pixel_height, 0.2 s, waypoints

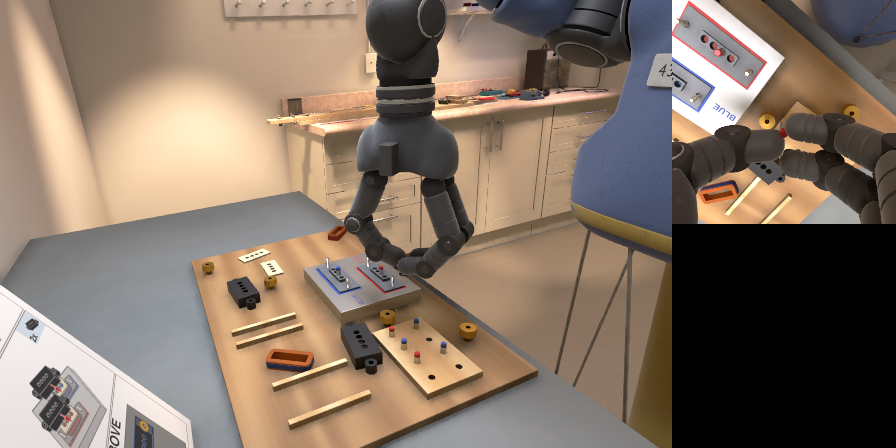R 68 230 447, -1 100 -1, 85 0 -53, 0, tips 0 -11 158, 15 10 160, -15 8 159. Camera 319, -2 36 93, 100 6 0

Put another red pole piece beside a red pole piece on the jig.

R387250088501465500500t500501499i500498499m500500500
